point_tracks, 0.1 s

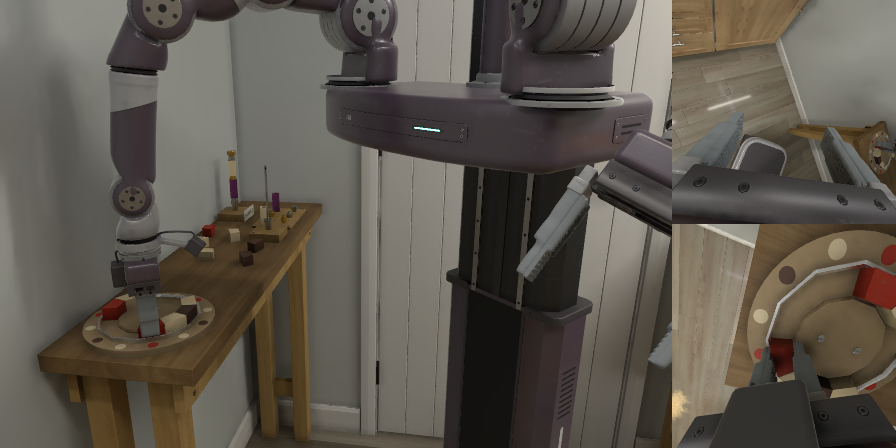R -309 166 918, 2 95 30, -34 -28 90, 24. L 190 59 406, -56 82 10, -69 -53 49, 94. Base. Camera 463, -1 -95 -30
0: (139.8, 255.3, 0.882)
1: (149.2, 329.0, 0.898)
2: (148.1, 317.4, 0.938)
10: (696.2, 167.7, 0.394)
11: (527.0, 260.2, 0.434)
12: (670.7, 354.2, 0.378)
base: (0.000, 0.000, 0.000)

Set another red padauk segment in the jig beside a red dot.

0: (139.8, 255.0, 0.882)
1: (149.4, 330.1, 0.894)
2: (148.1, 315.8, 0.942)
10: (696.5, 167.7, 0.394)
11: (527.3, 260.3, 0.434)
12: (671.0, 354.3, 0.378)
